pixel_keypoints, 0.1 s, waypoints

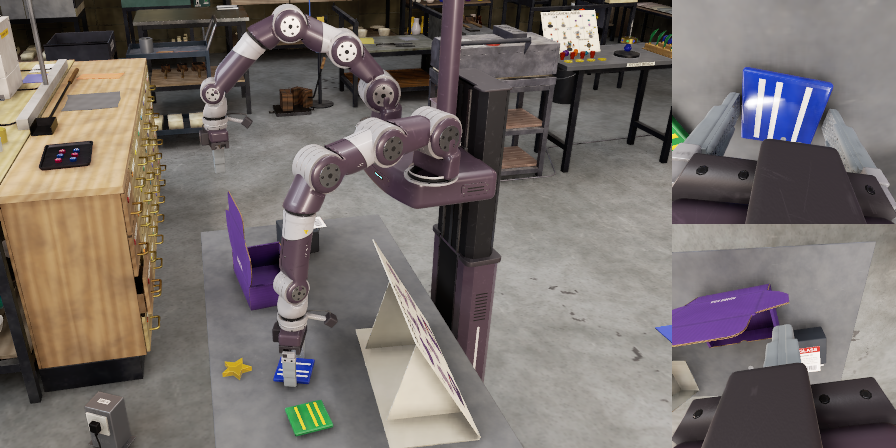R -332 -159 1899, 1 89 45, -34 -42 84, 0. L -98 339 1577, 0 90 44, 13 -44 89, 94. Base. Camera 1026, -1 -89 -45

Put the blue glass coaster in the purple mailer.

R380355500384417500383414500 L456649500461692496454732505 B501501500
